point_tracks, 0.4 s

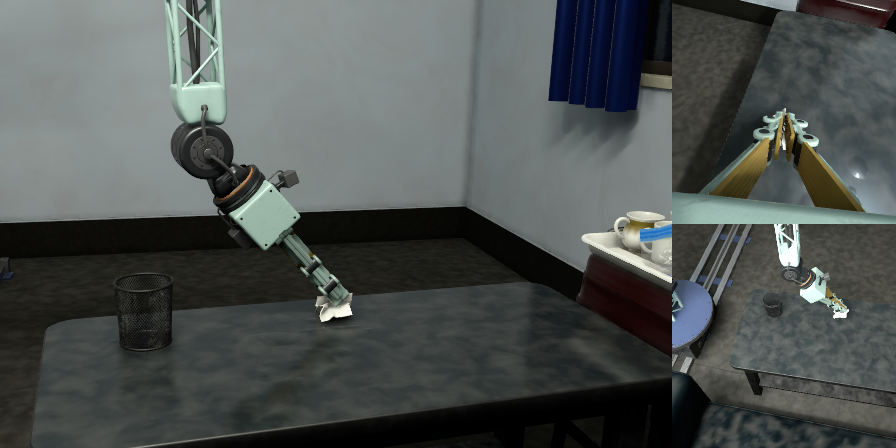R -5 115 1342, 60 68 42, 36 23 -90, 5. Camera 489, 2 -97 -25
0: (288.7, 242.9, 1.292)
1: (329.5, 287.5, 1.353)
2: (334.7, 292.0, 1.331)

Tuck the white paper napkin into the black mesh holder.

0: (270.1, 196.9, 1.258)
1: (312.1, 244.9, 1.321)
2: (317.4, 249.0, 1.297)
